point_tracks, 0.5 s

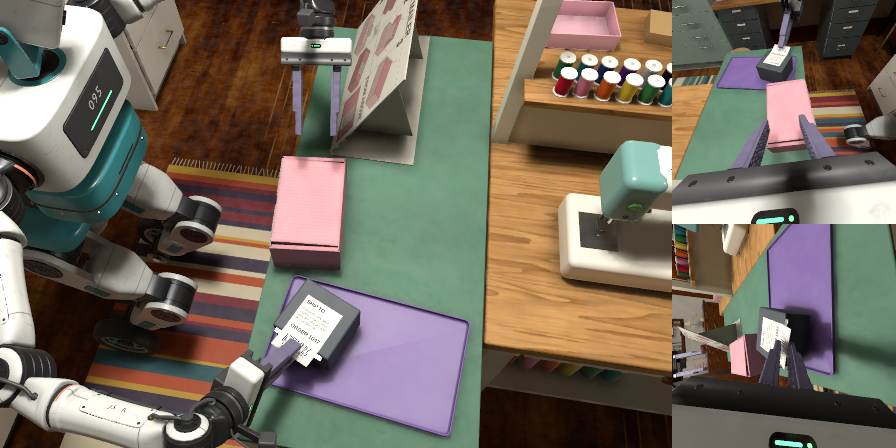R -79 220 941, 45 -27 85, -32 84 44, 12. L -38 -183 1053, -2 96 27, -100 -3 4, 55. Base. Camera 1016, -2 -49 -87
0: (248.5, 387.2, 0.839)
1: (291.8, 343.6, 0.934)
2: (286.4, 357.3, 0.948)
10: (315.9, 63.2, 1.021)
11: (295.9, 127.5, 1.055)
12: (334.7, 128.4, 1.051)
base: (0.000, 0.000, 0.000)

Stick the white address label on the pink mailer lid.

0: (249.7, 386.1, 0.840)
1: (291.8, 345.1, 0.938)
2: (288.5, 353.6, 0.947)
10: (316.1, 63.2, 1.021)
11: (301.0, 127.6, 1.055)
12: (329.9, 128.3, 1.052)
